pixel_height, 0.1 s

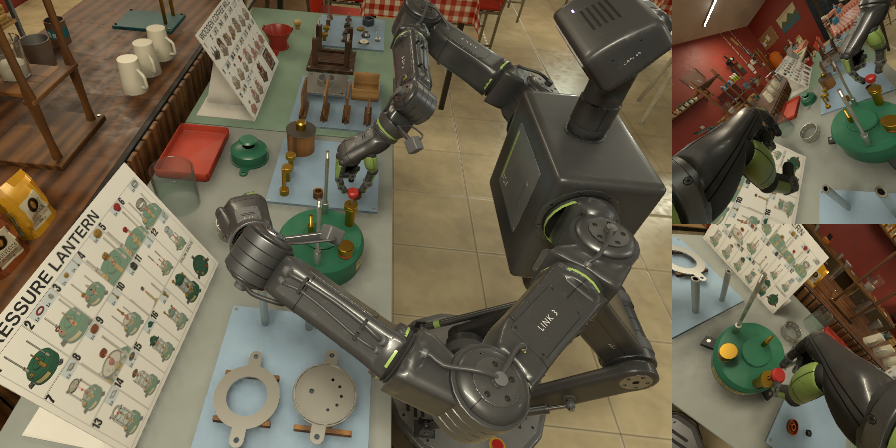R 70 636 748, 0 100 -1, -100 0 -9, 13, tips 15 27 124, 15 66 126, 6 44 74, -10 40 66, -21 39 59. L -106 562 526, -11 93 36, 29 37 -88, 28, tips 16 -17 107, 16 -76 108, 6 -44 74, -10 -40 66, -21 -39 59. Base. Camera 808, 4 71 71, 100 -5 0

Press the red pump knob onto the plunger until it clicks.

R352184179500500500494t500504500i500494500m500500500r500500500l500500500 L255235246500500500501t500500500m500500499l499500500 B500500500
